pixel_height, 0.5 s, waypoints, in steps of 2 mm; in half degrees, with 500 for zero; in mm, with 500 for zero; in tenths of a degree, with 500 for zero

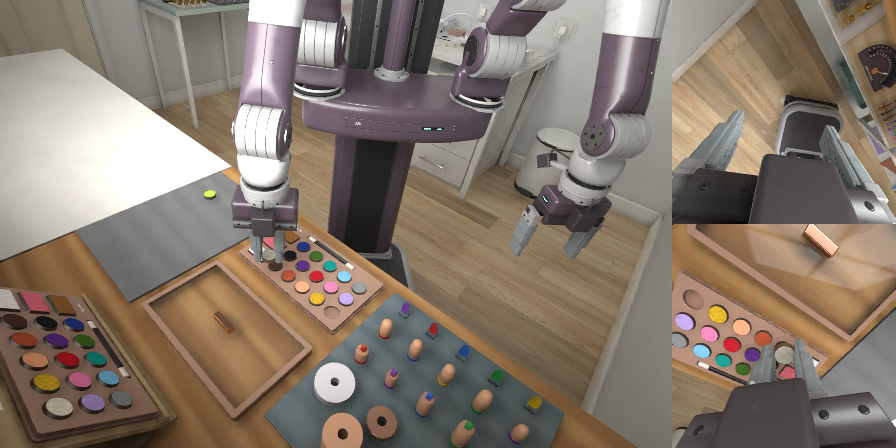R -79 452 442, -1 100 1, -100 -1 -2, 24. L 416 440 481, 0 100 0, -100 0 -2, 94. Base. Camera 1265, 5 65 76, 100 -8 0

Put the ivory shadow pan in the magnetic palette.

R324289400499500499476 L543247412500500500500
